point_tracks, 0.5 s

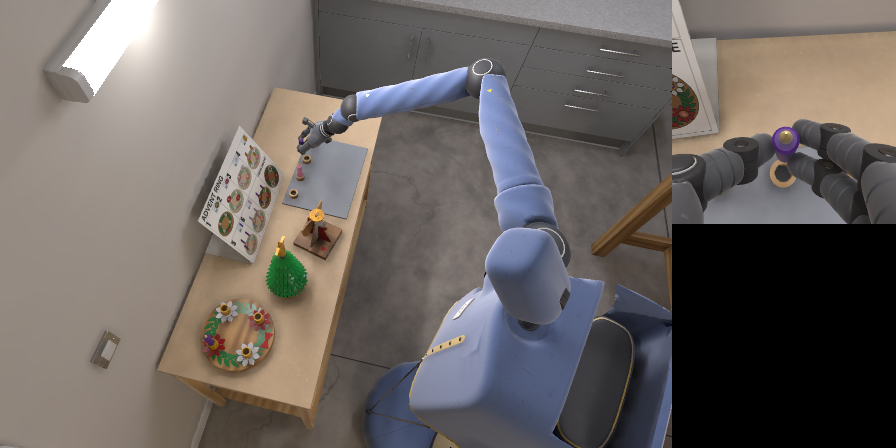R -133 -324 1829, -54 12 84, 43 -81 39, 10, tips 0 -18 176, 15 16 178, -15 14 178. Base. Camera 1576, 1 -49 -87
0: (316.8, 133.5, 1.729)
1: (300.0, 144.9, 1.823)
2: (303.5, 139.2, 1.835)
3: (0.000, -0.018, 0.176)
4: (0.015, 0.016, 0.178)
5: (-0.015, 0.014, 0.178)
base: (0.000, 0.000, 0.000)

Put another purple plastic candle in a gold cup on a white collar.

0: (289.8, 133.9, 1.600)
1: (276.4, 142.4, 1.704)
2: (279.0, 138.0, 1.709)
3: (0.000, -0.011, 0.174)
4: (0.015, 0.008, 0.175)
5: (-0.015, 0.010, 0.177)
base: (0.000, 0.000, -0.001)
